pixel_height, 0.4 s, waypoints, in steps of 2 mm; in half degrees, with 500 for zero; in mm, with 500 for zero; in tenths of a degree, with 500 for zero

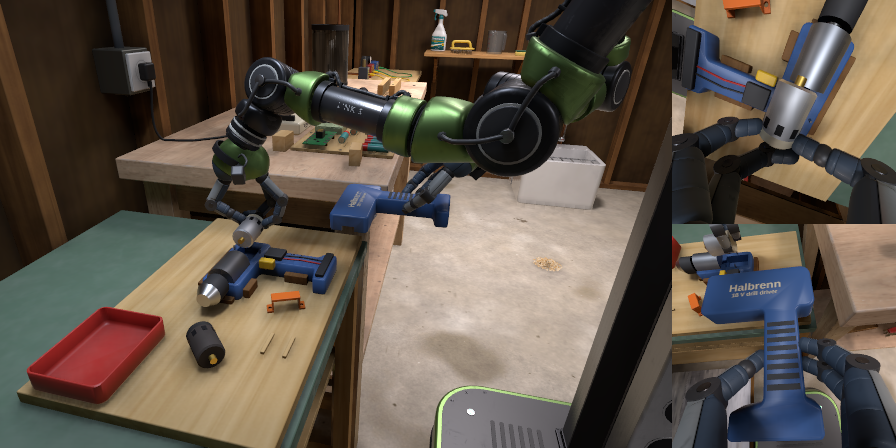R 137 291 701, -62 77 15, 24 0 97, 31, tips 0 -25 145, 12 23 145, -12 23 145. L -140 331 672, 8 100 -3, -100 8 -5, 8, tips 0 15 126, 12 -27 132, -12 8 124. Base. Camera 1183, 1 44 90, 100 -2 0

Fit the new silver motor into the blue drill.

R411199446500500500485t500543476i500463480m500463481 L247223424502501500492t500478485i500535475m500505496 B500500500
